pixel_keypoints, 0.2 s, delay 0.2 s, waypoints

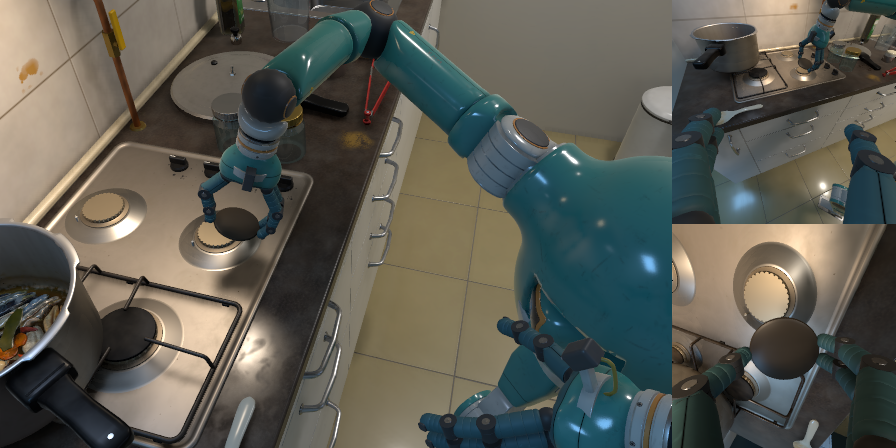R -159 -6 903, -29 71 64, 96 22 20, 68, tips 0 -43 145, 12 42 147, -12 42 147. L 140 152 556, -70 -7 71, 62 -55 56, 126, tips 0 75 145, 12 -74 147, -12 -74 147. Camera 743, 0 -69 -72

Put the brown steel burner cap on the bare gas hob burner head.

R375403549358483560402487545t500511499i500491499m500491499 L764782500
